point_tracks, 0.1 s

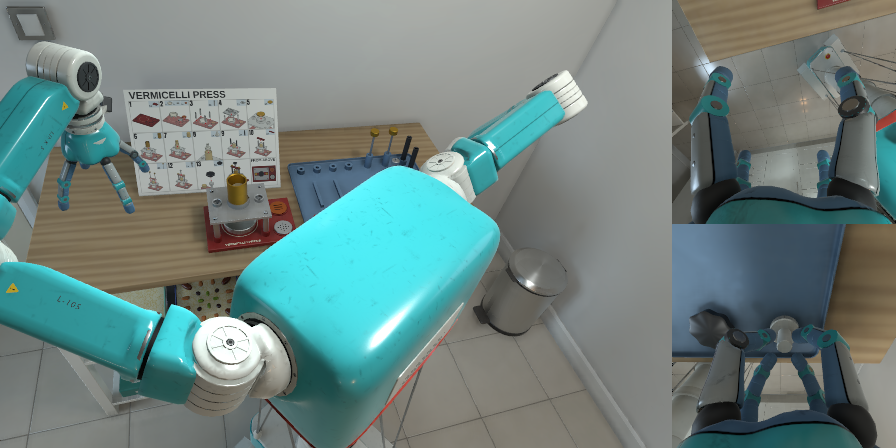R 303 -47 1341, -12 67 73, 87 43 -25, 29, tips 0 -21 123, 21 0 123, 0 21 123, -21 0 123. L -401 -68 770, -12 67 73, 67 -49 56, 126, tips 0 73 123, 73 0 123, 0 -73 123, -73 0 123. Base. Camera 973, 12 -67 -73
0: (446.9, 178.2, 1.253)
1: (427.4, 204.2, 1.348)
2: (442.3, 211.0, 1.335)
3: (0.000, -0.021, 0.123)
4: (0.021, 0.000, 0.123)
5: (0.000, 0.021, 0.123)
6: (-0.021, 0.000, 0.123)
10: (84.4, 126.4, 0.682)
11: (143.3, 166.1, 0.810)
12: (62.6, 203.3, 0.729)
13: (0.000, 0.073, 0.123)
14: (0.073, 0.000, 0.123)
15: (0.000, -0.073, 0.123)
16: (-0.073, 0.000, 0.123)
base: (0.000, 0.000, 0.000)

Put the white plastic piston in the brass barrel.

0: (446.0, 181.4, 1.261)
1: (428.0, 207.6, 1.354)
2: (440.2, 213.2, 1.344)
3: (0.000, -0.016, 0.123)
4: (0.016, 0.000, 0.123)
5: (0.000, 0.016, 0.123)
6: (-0.017, 0.000, 0.123)
10: (84.3, 126.4, 0.682)
11: (143.2, 166.1, 0.810)
12: (62.6, 203.3, 0.729)
